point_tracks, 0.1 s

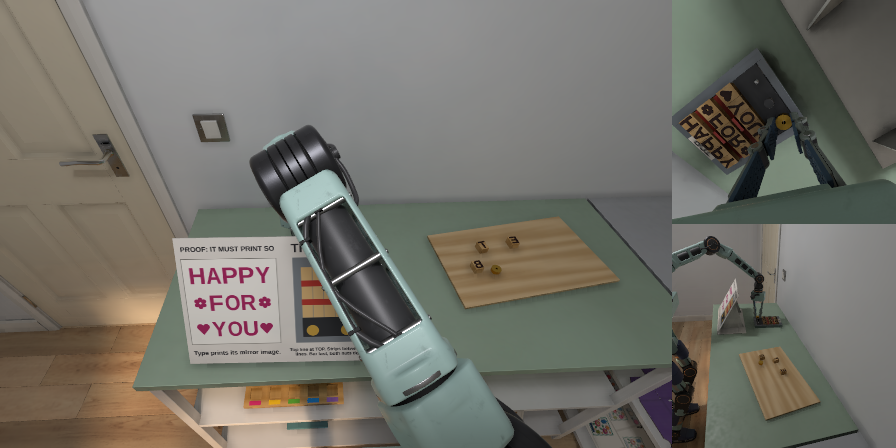R -94 72 934, 0 71 70, -35 65 -67, 24. Base. Camera 1566, 0 -71 -71
0: (298.5, 217.5, 0.850)
1: (305.0, 242.9, 0.949)
2: (298.4, 254.0, 0.919)
base: (0.000, 0.000, 0.000)

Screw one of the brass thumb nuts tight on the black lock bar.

0: (299.0, 217.6, 0.850)
1: (308.0, 244.8, 0.944)
2: (296.8, 251.6, 0.926)
